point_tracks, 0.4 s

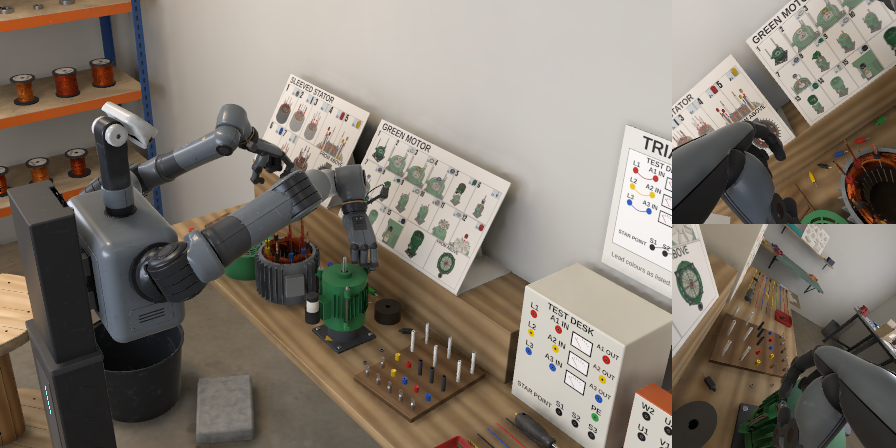R 73 107 2111, -2 88 47, 21 47 -86, 3, tips 16 32 107, 25 58 109, 6 45 64, -14 43 57. L -177 -118 2303, -1 88 48, -79 29 -54, 28, tips 17 -16 108, 27 -78 109, 6 -44 75, -13 -40 66. Base. Camera 1292, 0 -88 -48
0: (365.7, 223.7, 2.055)
1: (363.0, 263.6, 2.121)
2: (365.2, 268.3, 2.102)
3: (0.016, 0.032, 0.107)
4: (0.025, 0.058, 0.109)
5: (0.006, 0.045, 0.064)
6: (-0.014, 0.043, 0.057)
10: (269.0, 139.0, 2.246)
11: (262.9, 182.0, 2.290)
12: (277.6, 177.4, 2.316)
13: (0.017, -0.016, 0.108)
14: (0.027, -0.078, 0.109)
15: (0.006, -0.044, 0.075)
16: (-0.013, -0.040, 0.066)
base: (0.000, 0.000, 0.000)

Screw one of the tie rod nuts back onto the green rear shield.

0: (367.0, 223.9, 2.054)
1: (361.3, 264.5, 2.118)
2: (370.0, 267.8, 2.104)
3: (0.016, 0.030, 0.108)
4: (0.025, 0.060, 0.109)
5: (0.006, 0.045, 0.063)
6: (-0.013, 0.043, 0.057)
10: (269.1, 139.0, 2.245)
11: (263.0, 182.0, 2.289)
12: (277.8, 177.4, 2.316)
15: (0.006, -0.044, 0.074)
16: (-0.013, -0.041, 0.066)
base: (0.000, 0.000, 0.001)
